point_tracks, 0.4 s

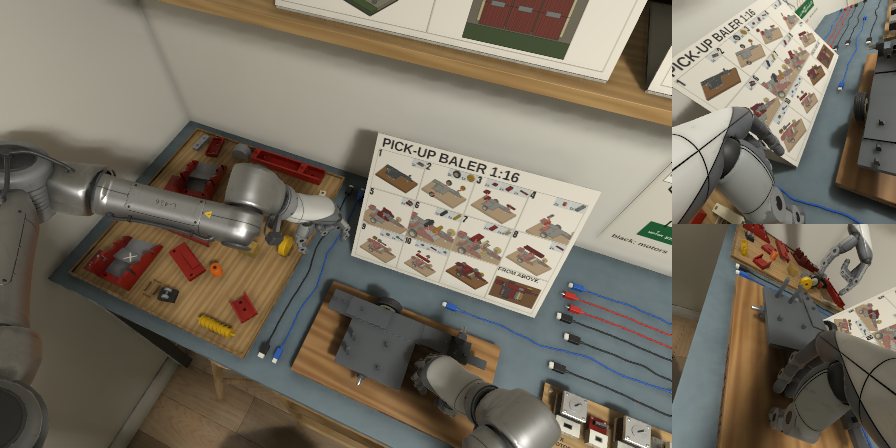R 180 319 760, 4 55 84, -58 -67 46, 18, tips 16 32 133, 24 65 134, 6 69 134, -11 71 131. L -24 42 856, 6 63 78, -92 34 -20, 45, tips 12 -9 134, 16 -93 136, 7 -47 80, -11 -44 71. Base. Camera 852, -2 -54 -84
0: (442.8, 378.6, 0.659)
1: (437.9, 401.9, 0.751)
2: (423.8, 384.2, 0.768)
3: (0.016, 0.032, 0.133)
4: (0.024, 0.065, 0.134)
5: (0.006, 0.069, 0.134)
6: (-0.011, 0.071, 0.131)
10: (318.1, 205.3, 0.763)
11: (309.2, 248.2, 0.850)
12: (337.7, 237.3, 0.863)
13: (0.012, -0.009, 0.134)
14: (0.016, -0.093, 0.136)
15: (0.007, -0.047, 0.080)
16: (-0.011, -0.044, 0.071)
base: (0.000, 0.000, 0.000)

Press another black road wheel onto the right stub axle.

0: (441.0, 381.8, 0.673)
1: (435.2, 403.3, 0.766)
2: (422.6, 387.3, 0.782)
3: (0.016, 0.037, 0.133)
4: (0.024, 0.067, 0.135)
5: (0.006, 0.070, 0.134)
10: (275.1, 180.2, 0.811)
11: (279.0, 228.3, 0.888)
12: (299.6, 209.7, 0.914)
13: (0.012, -0.008, 0.134)
